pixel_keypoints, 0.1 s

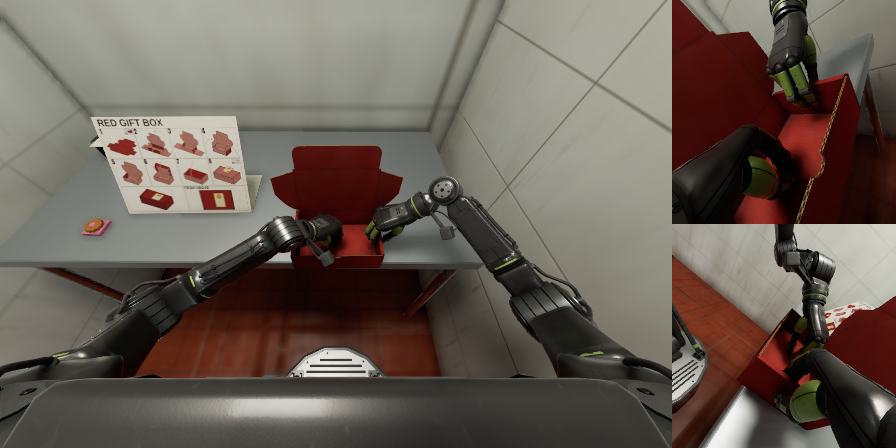R 129 48 658, -14 59 79, -99 -4 -15, 4, tips 16 42 123, 23 61 125, 6 61 124, -10 43 56, -22 42 51. L -8 56 681, 12 51 85, -64 70 -32, 3, tips 15 -38 124, 24 -56 126, 6 -56 125, -10 -40 66, -22 -39 59. Base. Head 0 54. Camera 1406, 0 -59 -81

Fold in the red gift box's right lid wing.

R557483502545521501541522503t502521490i499490496m500491496r500500500l500500500 L490498510492532509499521512t500500500i500500500m500500500r500500499l500500500 B500500500
